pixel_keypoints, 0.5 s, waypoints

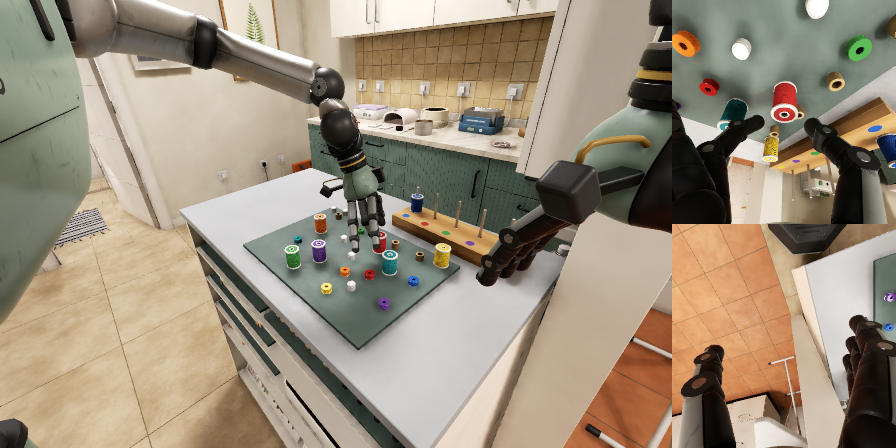R 192 67 222, 5 87 49, -44 -42 79, 126, tips 0 -75 145, 23 74 147, 0 74 147, -23 74 147. L 96 5 687, 39 85 35, 32 -48 82, 42, tips 0 31 145, 23 -103 129, 0 -29 146, -23 -102 129. Base. Camera 422, -5 -87 -49

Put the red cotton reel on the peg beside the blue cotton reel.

R839398498884766498669558499 L523440511543502506539519514t500498500i500500501m500501500r500500500 B500500500
